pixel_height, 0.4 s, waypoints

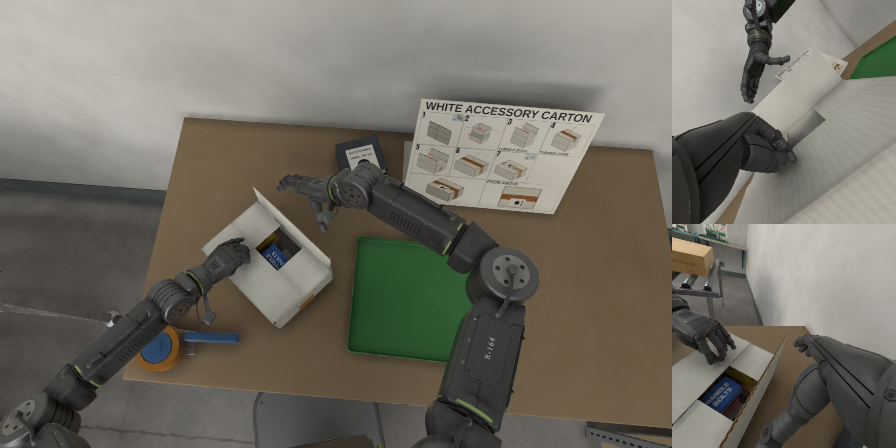R -82 852 320, -29 91 -30, -72 0 69, 81, tips 12 -31 89, 18 110 90, 4 110 91, -10 111 88, -26 105 70. L -218 952 235, 33 88 34, -61 48 -63, 0, tips 11 -47 100, 18 -36 101, 1 -47 107, -10 -42 102, -23 -72 92. Base. Camera 1066, 0 95 32, 100 0 0

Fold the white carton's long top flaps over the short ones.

R299216188t500500500m499499501r500501499l500500499 L246260108499500500500t500511504i502496502m502507497r500500500l500498500 B500500500
